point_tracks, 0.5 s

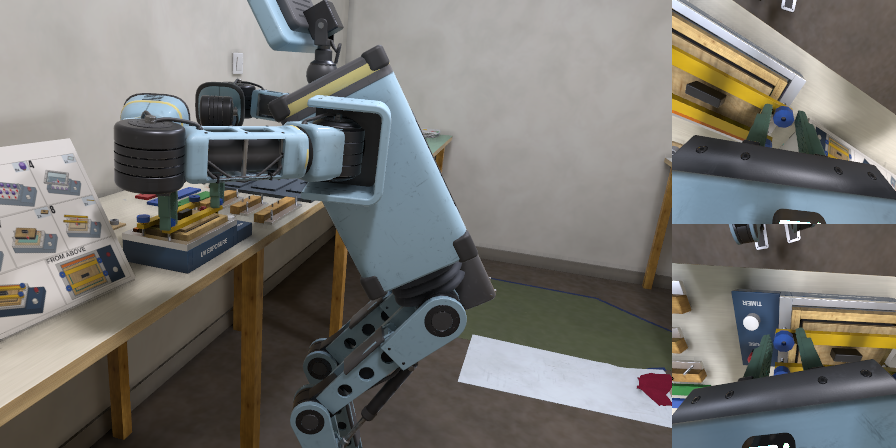R -281 -56 1298, -6 95 30, -4 30 -95, 33. L -343 -6 1123, -6 95 29, -3 29 -96, 33. Base. Camera 1250, 6 -95 -29
0: (216.1, 149.2, 1.262)
1: (219.2, 196.5, 1.324)
2: (213.5, 202.3, 1.273)
10: (166.2, 162.6, 1.088)
11: (163.6, 224.1, 1.098)
12: (171.8, 216.6, 1.149)
base: (0.000, 0.000, 0.000)

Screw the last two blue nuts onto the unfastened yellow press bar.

0: (215.9, 149.2, 1.262)
1: (216.0, 197.1, 1.317)
2: (216.8, 201.7, 1.280)
10: (166.1, 162.7, 1.087)
11: (167.5, 223.3, 1.105)
12: (167.9, 217.4, 1.142)
